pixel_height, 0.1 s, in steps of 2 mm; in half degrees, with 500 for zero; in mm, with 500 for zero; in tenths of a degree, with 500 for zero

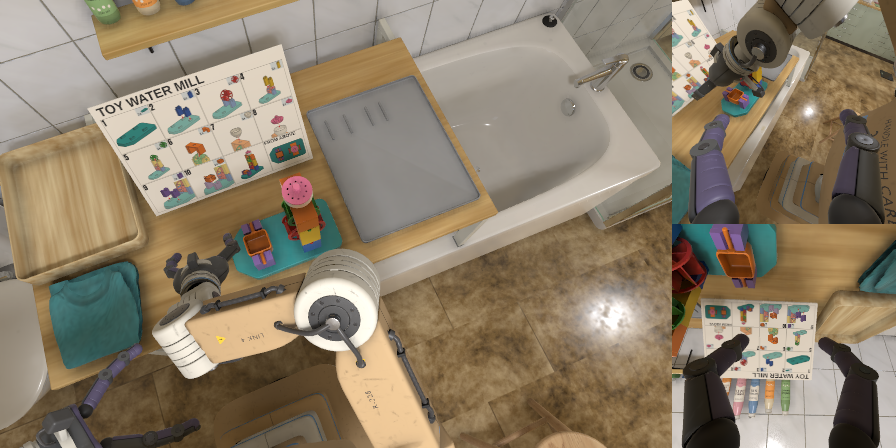R -254 800 223, -26 74 62, -92 0 -38, 83, tips 0 -50 146, 0 49 147. L -252 665 -21, 66 52 54, 71 -21 -67, 126, tips 0 75 146, 0 -74 147. Base. Camera 1880, 0 95 32, 100 0 0

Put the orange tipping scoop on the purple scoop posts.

done
